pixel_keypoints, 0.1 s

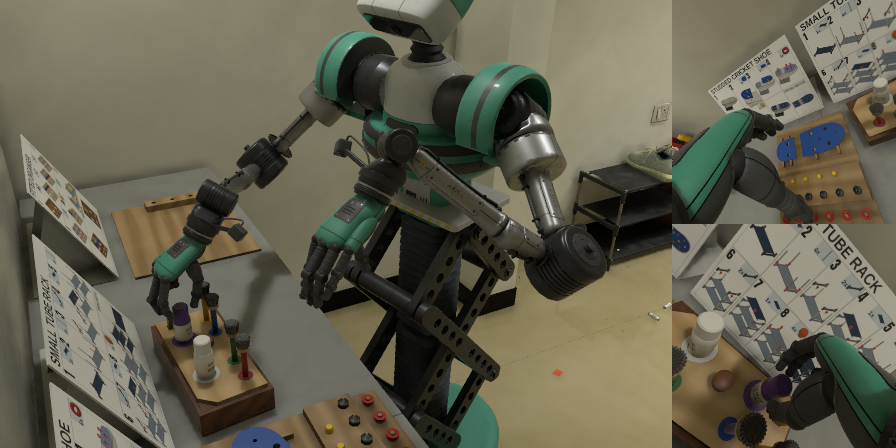R -297 159 1232, -1 89 45, -77 28 -57, 38, tips 15 20 124, 24 73 125, 6 74 125, -10 40 63, -22 40 57. L 2 85 983, 1 89 46, 76 -31 57, 96, tips 15 12 123, 21 -106 124, 4 -106 125, -13 -107 122, -28 -104 102. Base. Camera 844, -1 -89 -46

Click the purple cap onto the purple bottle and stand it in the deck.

R339521489360595492330613488t500494500i499506500m500505500r500501502l501500502 L500477500 B500500500
